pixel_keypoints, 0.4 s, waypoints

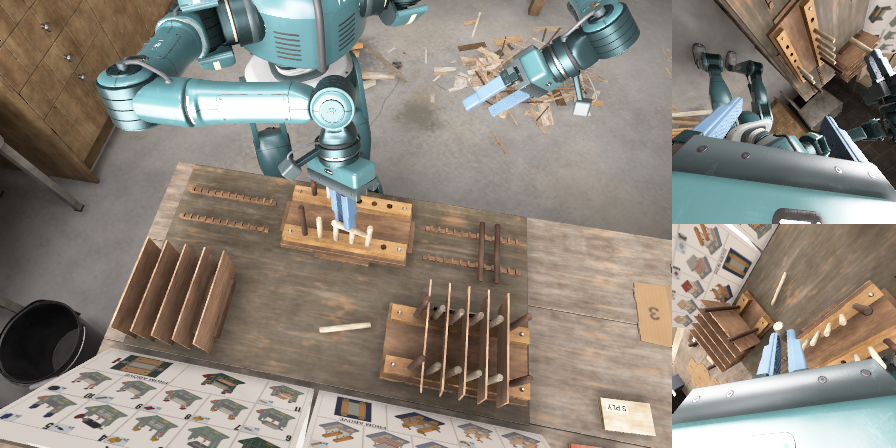R 16 -8 719, 9 79 61, -70 -39 60, 11. L 270 -215 764, -68 36 64, -65 11 -75, 110. Base. Camera 874, 0 -44 -90

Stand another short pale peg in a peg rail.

R524321558526425537515423519 L712263499632317500659328500 B500500500
